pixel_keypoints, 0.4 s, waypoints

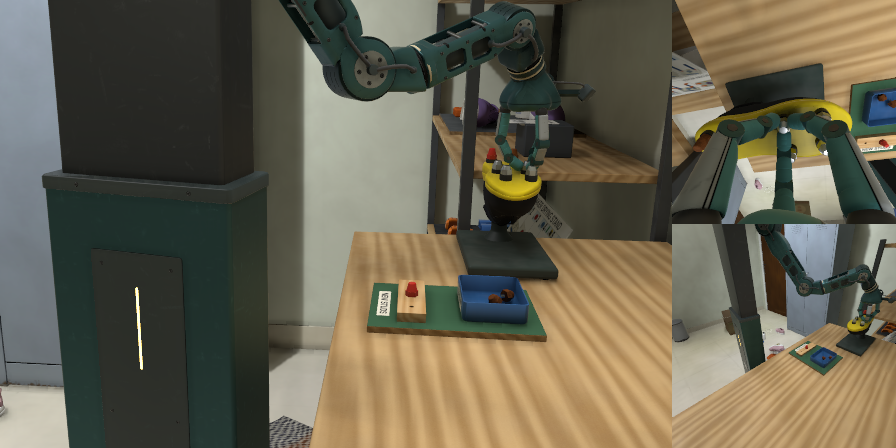R 332 -106 1228, 3 96 27, -72 21 -66, 11, tips 0 -14 153, 12 7 152, -11 7 151. Base. Camera 1207, 1 -97 -25

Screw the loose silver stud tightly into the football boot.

R692302499694404500684408497t500497501i502502501m498502501 B500500500
